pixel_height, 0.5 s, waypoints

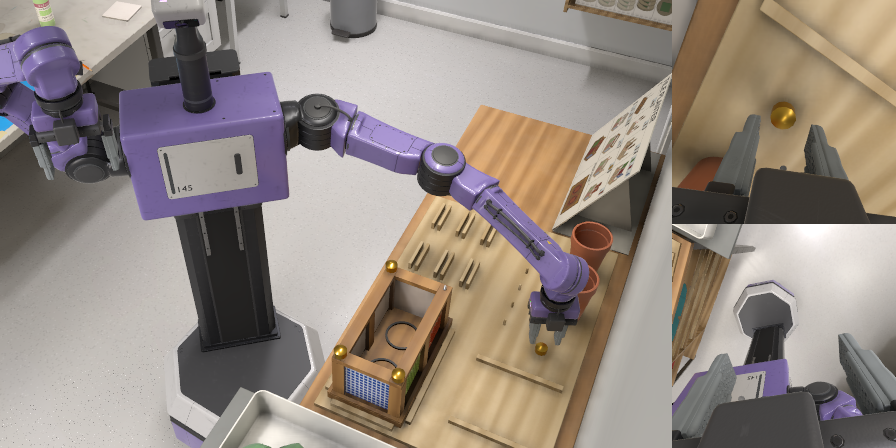R -432 853 974, 0 100 0, -98 0 -21, 94. L 429 1382 1003, 0 100 0, -100 0 8, 42. Base. Camera 1454, -1 72 70, 100 1 0

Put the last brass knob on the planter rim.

R081164600 L540348026500499500500 B500500500
